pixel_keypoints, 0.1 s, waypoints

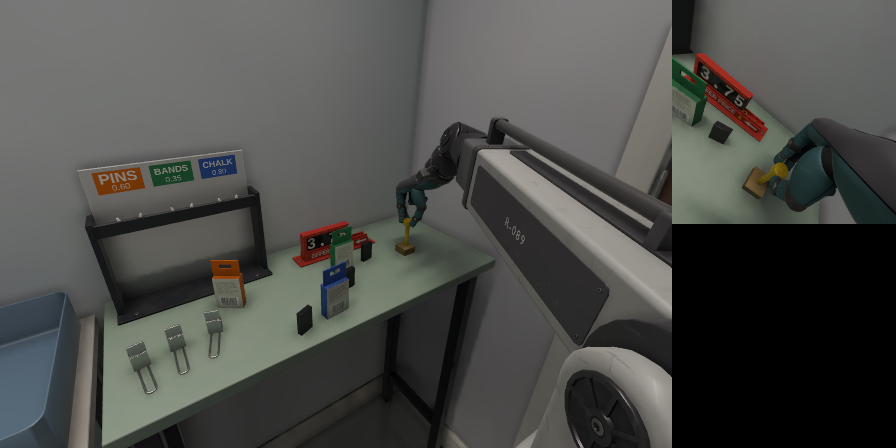R 178 -11 794, 1 90 43, -53 -36 77, 14, tips 15 33 122, 24 61 123, 6 62 123, -8 30 73, -17 31 64. Base. Camera 424, -1 -90 -43

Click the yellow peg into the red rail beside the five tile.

R575410493574484498567480486t502517494i498491497m500491496r500498494l501499496 B499500500
